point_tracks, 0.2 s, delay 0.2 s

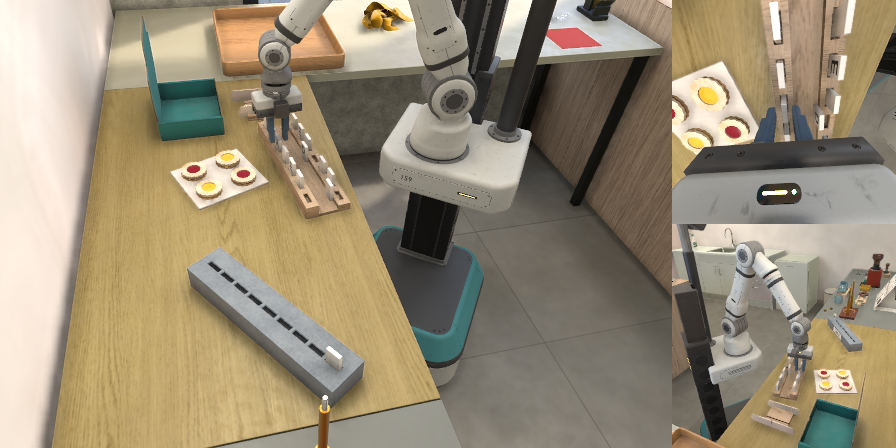R -143 -219 1316, -4 73 68, 92 -24 30, 23. Base. Camera 1612, 4 -73 -68
0: (275.4, 91.4, 1.235)
1: (269.1, 136.5, 1.310)
2: (285.5, 133.3, 1.323)
base: (0.000, 0.000, 0.000)

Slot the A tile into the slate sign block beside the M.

0: (275.9, 96.9, 1.244)
1: (269.6, 141.4, 1.319)
2: (285.8, 138.2, 1.332)
